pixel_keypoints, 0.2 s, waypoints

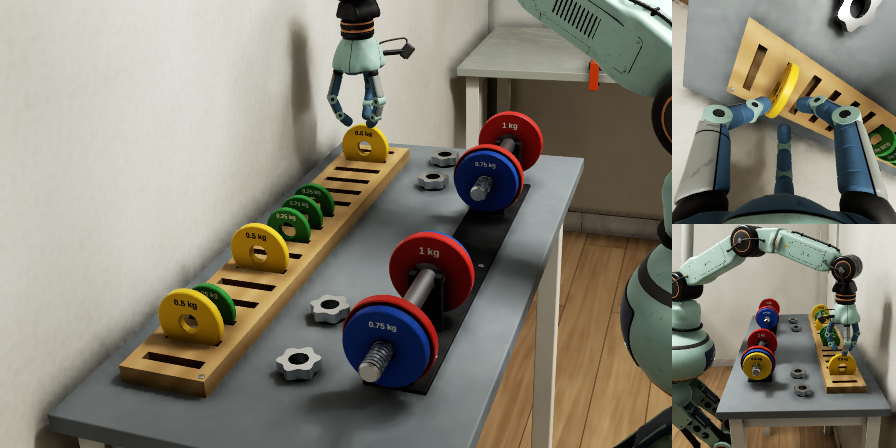R 47 -197 1659, 6 91 41, -37 40 -84, 34, tips 0 -25 147, 21 13 147, -21 13 147. Base. Camera 635, -6 -91 -42

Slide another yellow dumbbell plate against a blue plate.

R522260506529350503521361508t500505500i495497500m504497500 B500500500
